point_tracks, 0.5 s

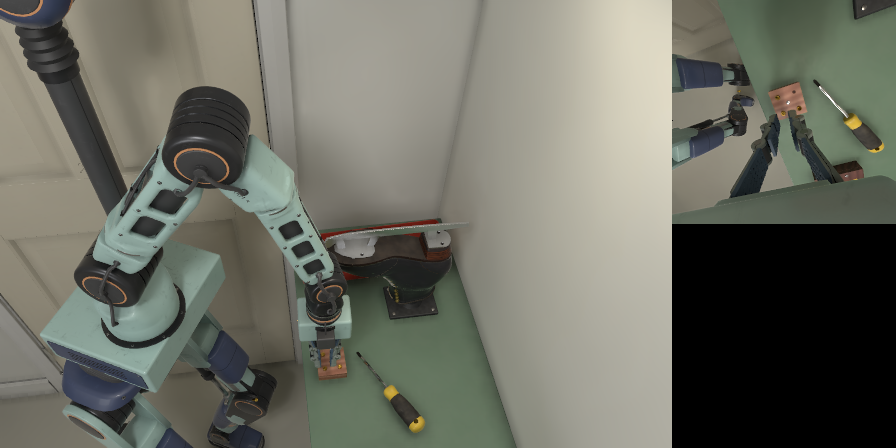R -22 270 1129, 0 65 76, 100 -5 5, 18. Base. Camera 1891, 0 -65 -76
0: (323.6, 326.1, 1.038)
1: (315.0, 356.7, 1.128)
2: (333.6, 355.5, 1.130)
base: (0.000, 0.000, 0.000)

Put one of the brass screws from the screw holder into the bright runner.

0: (323.0, 334.8, 1.061)
1: (314.9, 365.1, 1.151)
2: (333.1, 362.9, 1.154)
